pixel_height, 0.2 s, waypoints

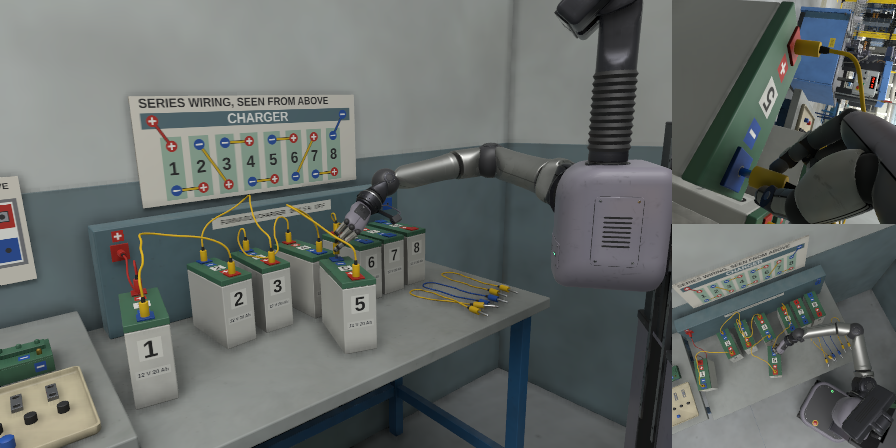R -6 305 1093, -66 74 12, -16 1 -99, 4, tips 11 29 104, 13 53 105, 5 38 53, -8 36 47. Base. Camera 503, -1 22 97, 100 4 0

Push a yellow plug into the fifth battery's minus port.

R336243203498500495503t500497500i500502500m500500500r500500500 B500500500
